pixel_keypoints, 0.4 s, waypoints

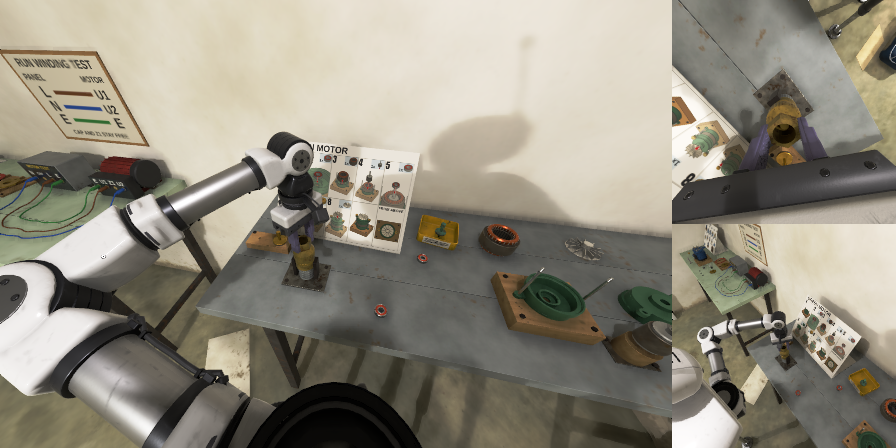R -81 43 548, 0 75 66, -60 53 -60, 38. Base. Camera 530, 0 -75 -66

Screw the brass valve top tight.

R460465502470525470462524534 B500500500
